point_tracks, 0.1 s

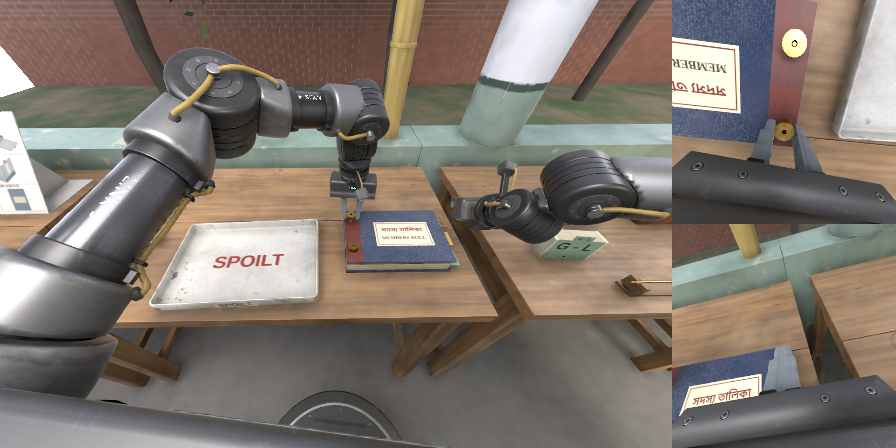R 312 -52 579, -2 -19 98, 100 -2 2, 0. L 42 -29 622, 0 70 72, -100 -7 7, 25. Base. Head 6 46. Camera 502, 0 -70 -72
0: (487.6, 208.8, 0.461)
1: (451.8, 202.9, 0.579)
2: (459.5, 202.8, 0.579)
10: (352.6, 176.2, 0.536)
11: (342.1, 212.2, 0.624)
12: (358.3, 213.3, 0.621)
base: (0.000, 0.000, 0.000)
head: (0.101, 0.799)

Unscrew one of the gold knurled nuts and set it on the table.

0: (487.7, 208.8, 0.461)
1: (451.9, 202.9, 0.579)
2: (459.6, 202.8, 0.579)
10: (350.0, 172.5, 0.528)
11: (344.4, 209.2, 0.616)
12: (351.4, 210.9, 0.612)
